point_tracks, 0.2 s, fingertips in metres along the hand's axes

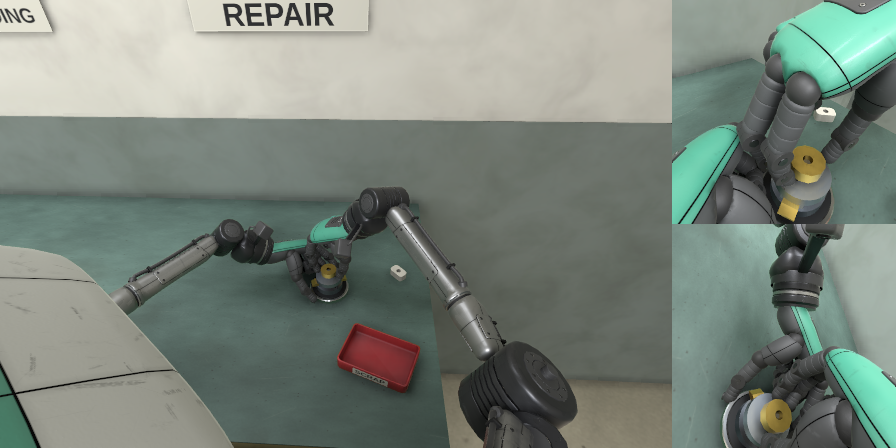R -13 87 845, 4 75 66, -86 -32 41, 31, tips 16 24 124, 24 70 126, 6 70 125, -10 40 61, -21 40 55. L -24 122 881, 58 80 14, -59 54 -60, 47, tips 15 -6 125, 15 -91 126, 6 -45 63, -10 -43 56, -22 -42 51. Base. Camera 687, -2 -75 -66
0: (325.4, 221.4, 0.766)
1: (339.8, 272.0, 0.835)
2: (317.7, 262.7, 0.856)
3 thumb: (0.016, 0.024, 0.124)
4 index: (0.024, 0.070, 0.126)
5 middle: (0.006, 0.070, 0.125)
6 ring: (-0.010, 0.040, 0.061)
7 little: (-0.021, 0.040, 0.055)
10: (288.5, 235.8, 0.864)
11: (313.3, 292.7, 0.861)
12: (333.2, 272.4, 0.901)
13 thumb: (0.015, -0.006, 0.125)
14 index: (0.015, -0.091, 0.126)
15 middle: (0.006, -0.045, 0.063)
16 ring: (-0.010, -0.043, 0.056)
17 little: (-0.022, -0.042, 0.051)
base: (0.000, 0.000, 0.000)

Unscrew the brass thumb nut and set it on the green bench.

0: (324.9, 222.0, 0.766)
1: (334.3, 275.8, 0.829)
2: (321.1, 260.0, 0.861)
3 thumb: (0.015, 0.025, 0.124)
4 index: (0.024, 0.068, 0.126)
5 middle: (0.006, 0.069, 0.125)
6 ring: (-0.010, 0.040, 0.065)
7 little: (-0.021, 0.040, 0.059)
10: (288.4, 236.0, 0.864)
11: (315.6, 290.5, 0.865)
12: (331.0, 274.7, 0.896)
13 thumb: (0.016, -0.033, 0.122)
14 index: (0.016, -0.064, 0.124)
15 middle: (0.006, -0.044, 0.063)
16 ring: (-0.011, -0.042, 0.056)
17 little: (-0.021, -0.042, 0.050)
